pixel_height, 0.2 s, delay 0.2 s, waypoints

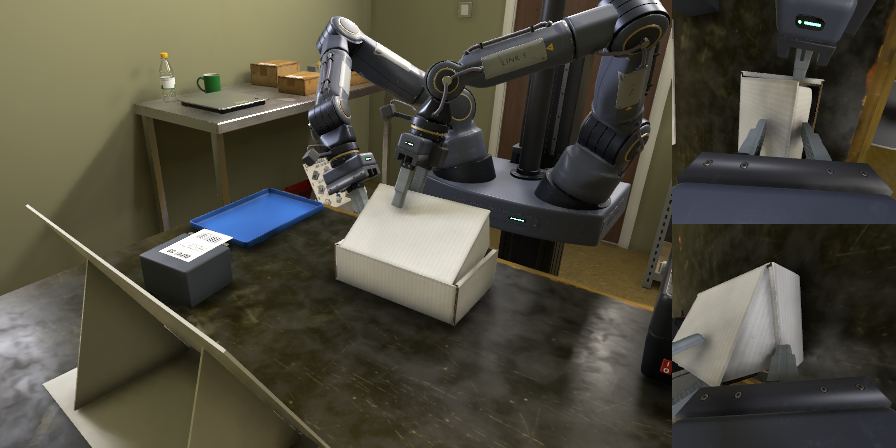R 59 432 960, 33 82 -47, -66 55 50, 0. L 128 370 905, -27 95 -13, 56 27 78, 49. Base. Camera 515, 0 42 91, 100 1 0

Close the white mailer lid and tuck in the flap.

R365221075502500501500 L406204133500500500499 B500500500
